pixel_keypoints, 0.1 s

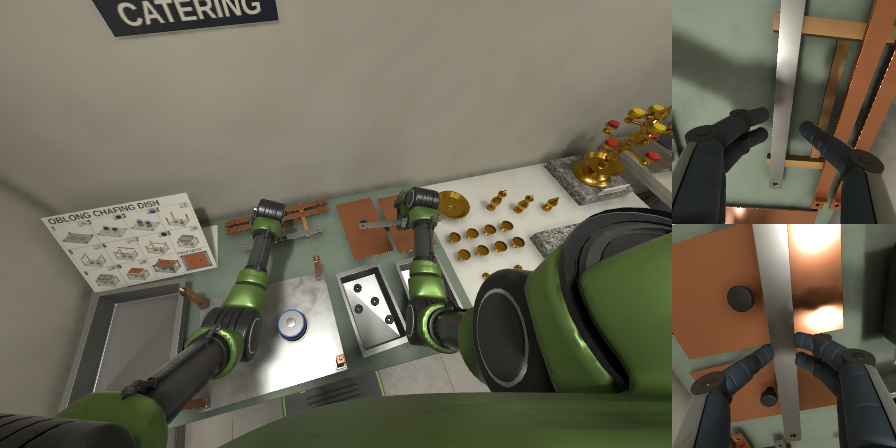R 244 -9 999, 0 53 85, 11 84 -53, 18, tips 0 -18 144, 12 17 146, -12 17 146. L -210 28 998, 0 53 85, -28 -81 51, 31, tips 0 25 145, 12 -23 146, -12 -24 146. Base. Camera 930, 0 -53 -85

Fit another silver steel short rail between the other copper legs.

R571467499563491495564498503t500521491i500480492m500480491 L440490523444506524447525519t500500500i500500500m500500500 B500500500
